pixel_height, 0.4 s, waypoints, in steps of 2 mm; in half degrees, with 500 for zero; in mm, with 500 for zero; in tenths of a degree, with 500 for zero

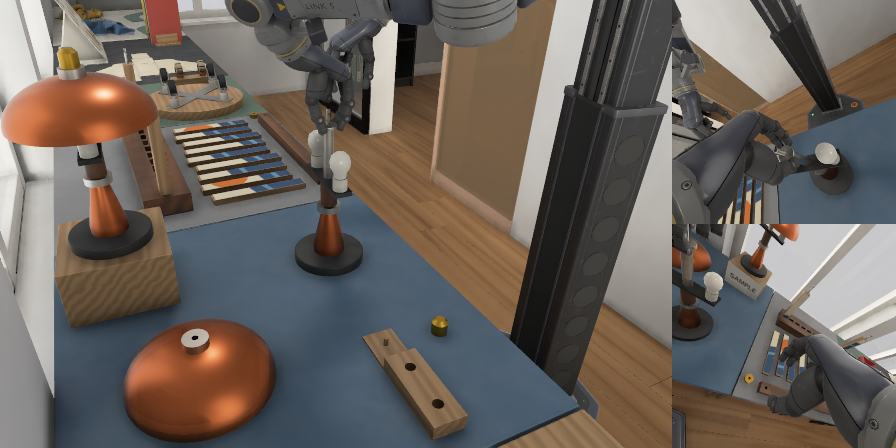R 30 316 1118, 0 100 0, -97 0 -26, 55, tips 15 12 124, 24 81 125, 6 82 125, -10 40 66, -22 40 59. L -10 303 841, 0 100 0, -78 1 -62, 20, tips 21 -30 124, 24 -64 125, 6 -65 125, -10 -43 56, -22 -42 51. Base. Camera 1348, 0 51 86, 100 0 0

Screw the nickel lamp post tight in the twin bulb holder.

R348083516500500500499t500500500i500500500m500500500r500500500l501500500 L327123522500502500507t501504500i500494500m500496500r500501501l500500500 B500500500
